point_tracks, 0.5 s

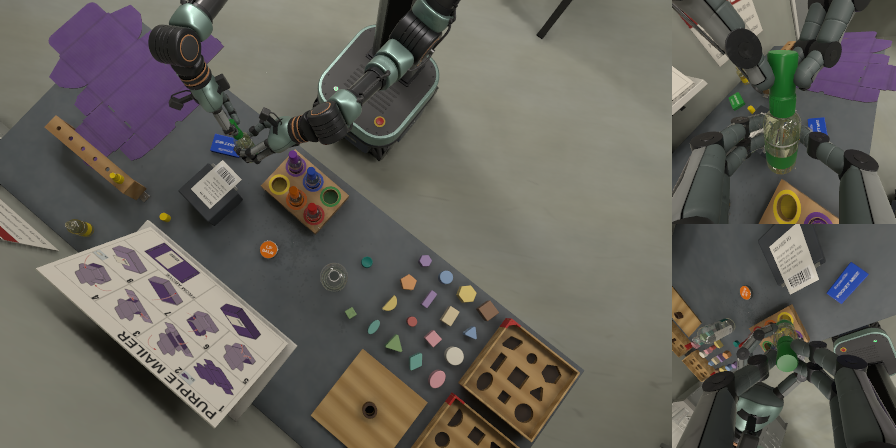R -236 -222 1075, 26 45 85, -32 -80 52, 11, tips 0 -14 145, 12 15 145, -12 13 146. L -215 -194 1134, -84 9 53, 20 -87 46, 31, tips 0 22 144, 12 -26 147, -12 -26 147. Base. Camera 1303, 0 -17 -99
0: (204.8, 88.0, 0.973)
1: (232.3, 129.5, 1.067)
2: (229.5, 120.1, 1.083)
3: (0.000, -0.014, 0.145)
4: (0.012, 0.015, 0.145)
5: (-0.012, 0.013, 0.146)
10: (284.6, 132.1, 1.070)
11: (248.0, 133.2, 1.145)
12: (242.0, 150.0, 1.122)
13: (0.000, 0.022, 0.144)
14: (0.012, -0.026, 0.147)
15: (-0.012, -0.026, 0.147)
base: (0.000, 0.000, 0.000)

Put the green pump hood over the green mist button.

0: (205.2, 88.0, 0.973)
1: (233.5, 132.6, 1.062)
2: (228.9, 117.1, 1.089)
3: (0.000, -0.026, 0.145)
4: (0.012, 0.027, 0.146)
5: (-0.012, 0.026, 0.146)
10: (284.7, 131.9, 1.069)
11: (247.1, 135.6, 1.141)
12: (242.9, 147.3, 1.125)
13: (0.000, -0.007, 0.131)
14: (0.012, -0.001, 0.138)
15: (-0.012, 0.000, 0.138)
